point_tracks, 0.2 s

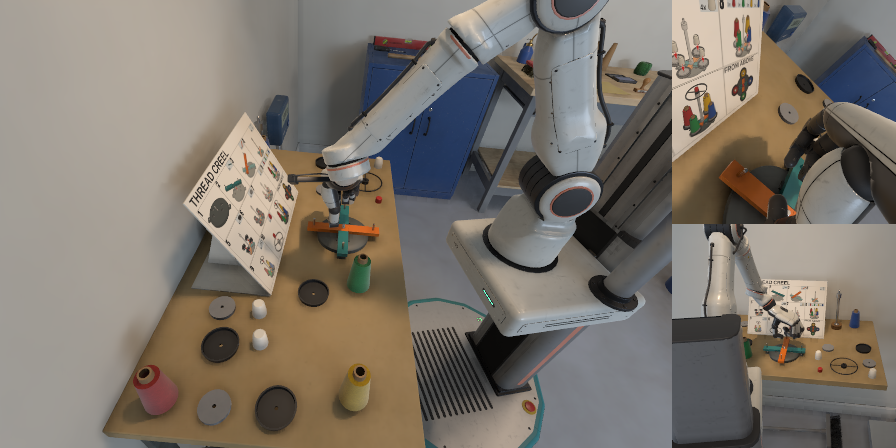R -11 -26 934, -1 75 67, -6 -66 74, 24, tips 24 35 156, 24 98 159, 9 62 107, -14 57 94, -30 56 84. Base. Camera 666, 8 -74 -66
0: (331.2, 178.4, 0.854)
1: (331.6, 218.8, 0.918)
2: (330.8, 208.9, 0.950)
3: (0.024, 0.035, 0.156)
4: (0.024, 0.098, 0.159)
5: (0.009, 0.062, 0.107)
6: (-0.014, 0.057, 0.094)
7: (-0.030, 0.056, 0.084)
base: (0.000, 0.000, 0.000)

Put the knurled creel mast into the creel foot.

0: (331.3, 178.4, 0.854)
1: (332.1, 225.3, 0.898)
2: (330.3, 203.2, 0.970)
3: (0.023, 0.000, 0.177)
4: (0.026, 0.138, 0.179)
5: (0.007, 0.096, 0.166)
